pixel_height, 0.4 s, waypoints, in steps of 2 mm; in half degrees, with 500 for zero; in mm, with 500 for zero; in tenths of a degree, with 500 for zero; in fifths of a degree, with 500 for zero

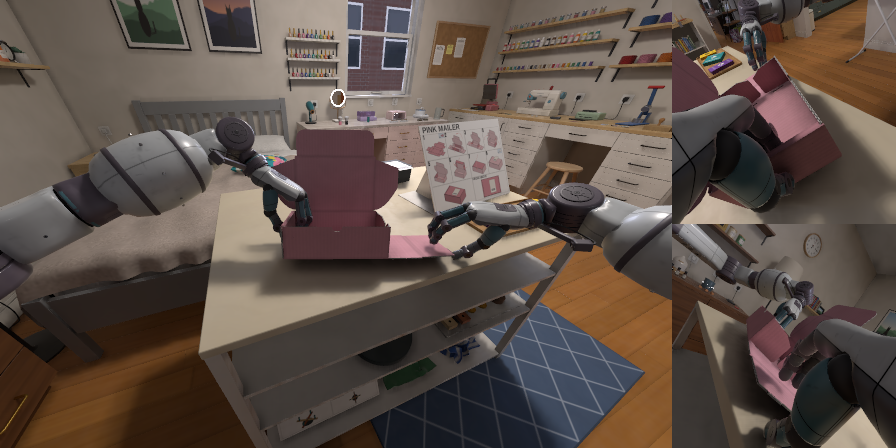R 278 341 446, -56 82 11, -80 -57 17, 55, tips 22 21 153, 30 96 154, 6 96 154. L -122 321 469, 1 96 -28, -100 0 -2, 3, tips 22 -50 150, 29 -73 153, 6 -74 153. Base. Head 1 32. Camera 1182, 0 53 85, 100 0 0

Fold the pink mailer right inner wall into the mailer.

R434245420500500500502t499498500i500500500m500500500 L287232431498500500497t504474488i501517493m500508497 B500500500 E500500
